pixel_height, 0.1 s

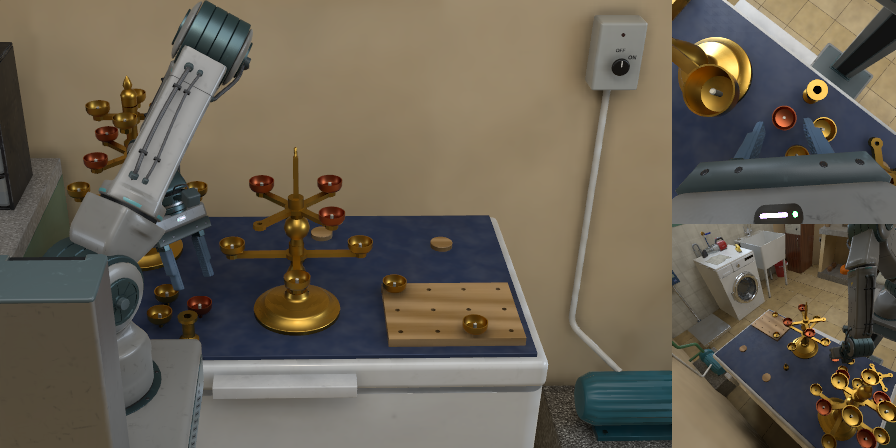R -241 930 1468, 29 91 -29, -70 -1 -72, 55. Base. Camera 1019, 1 49 87, 100 -1 0

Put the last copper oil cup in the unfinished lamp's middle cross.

R193279083 B500500500
